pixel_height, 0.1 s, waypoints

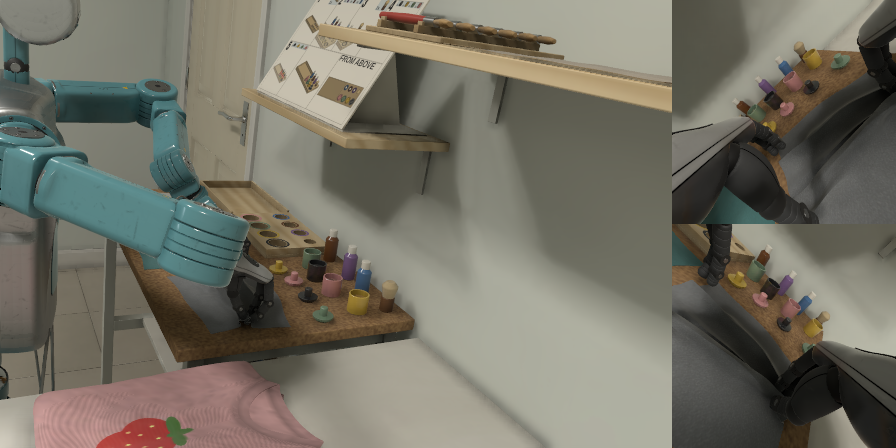R -89 548 1041, 0 100 1, 88 0 48, 0, tips 15 40 123, 21 55 125, 4 53 124. L -174 522 1204, 0 100 0, -88 0 -48, 89, tips 15 5 124, 21 -98 125, 4 -99 125. Base. Camera 563, 5 32 95, 99 -15 0

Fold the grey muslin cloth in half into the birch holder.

R245313017499500500500t501510496i499491497m500497499 L218262040500500500501t500501500i500500500m500500500 B499500500
